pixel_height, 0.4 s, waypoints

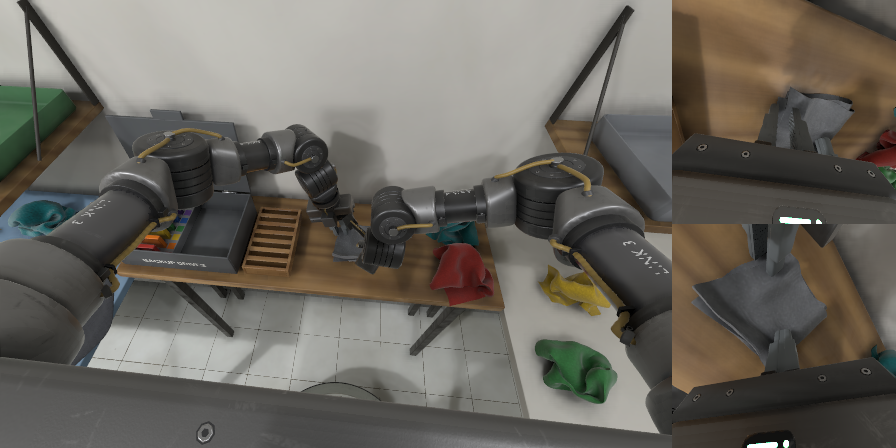R 93 659 391, 2 86 50, 51 -44 74, 0. L 13 663 452, 27 96 -3, 96 -27 -10, 16. Base. Head 6 54. Camera 679, 0 81 58, 100 0 0

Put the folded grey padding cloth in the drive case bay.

R371247021499500500500 L337228021501504500499 B500500500
